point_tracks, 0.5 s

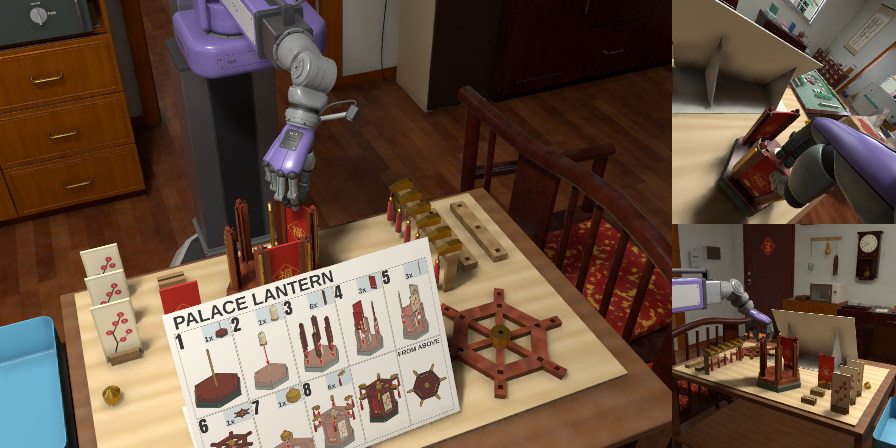R -71 -47 1323, 3 78 63, -46 57 -68, 16, tips 17 34 121, 23 67 122, 5 63 121, -8 31 78, -18 32 70. Base. Camera 1803, -1 -77 -64
0: (292.6, 143.0, 1.247)
1: (301.4, 192.6, 1.335)
2: (291.9, 203.0, 1.311)
3: (0.017, 0.034, 0.121)
4: (0.023, 0.067, 0.122)
5: (0.005, 0.063, 0.121)
6: (-0.008, 0.031, 0.078)
7: (-0.018, 0.032, 0.070)
base: (0.000, 0.000, 0.000)

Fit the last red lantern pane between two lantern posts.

0: (258.0, 122.7, 1.205)
1: (268.0, 172.8, 1.298)
2: (260.5, 187.2, 1.266)
3: (0.015, 0.029, 0.122)
4: (0.023, 0.070, 0.123)
5: (0.005, 0.066, 0.122)
6: (-0.009, 0.031, 0.077)
7: (-0.017, 0.032, 0.071)
